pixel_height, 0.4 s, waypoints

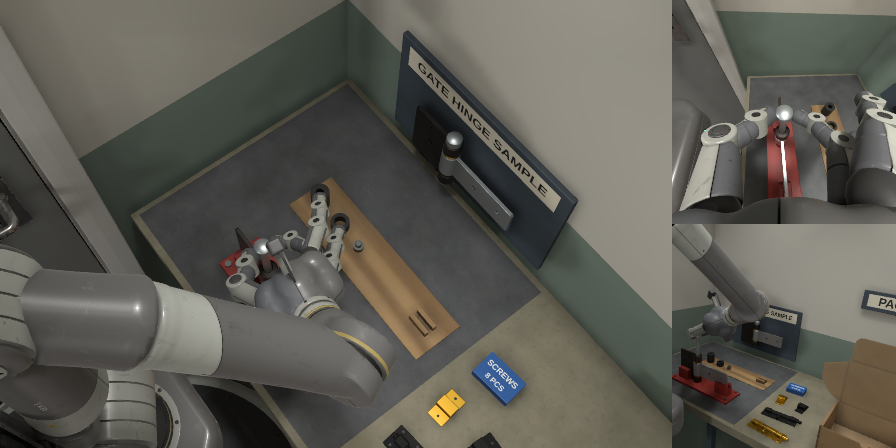R -107 1027 454, -41 55 73, 87 -2 50, 19, tips 0 -22 176, 30 100 175, 0 20 178, -30 108 171. Camera 1227, -1 90 44, 100 1 0

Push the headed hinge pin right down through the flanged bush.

R267262162500500500486t500511496i500500500m500483494r500499499
